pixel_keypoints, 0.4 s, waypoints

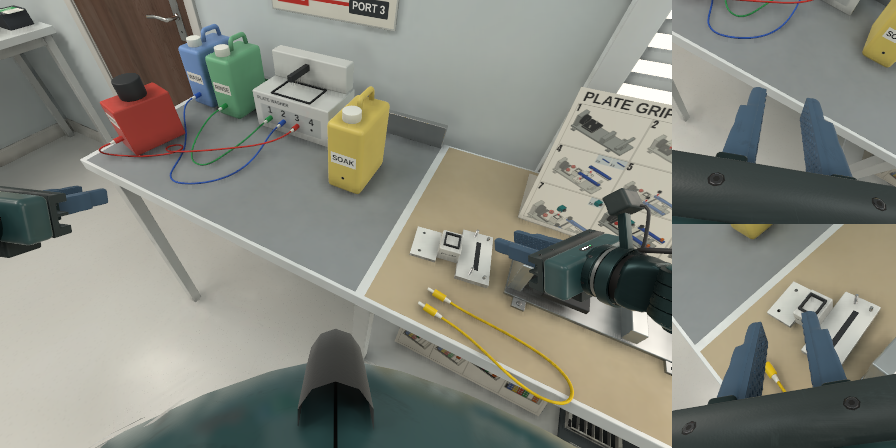R 272 28 501, -35 -22 91, 91 -30 28, 29. L -341 -38 443, 17 -27 95, 98 11 -14, 29. Base. Head 0 48. Camera 582, 0 -67 -74

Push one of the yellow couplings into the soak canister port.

R758566500 L146490500 B464435529
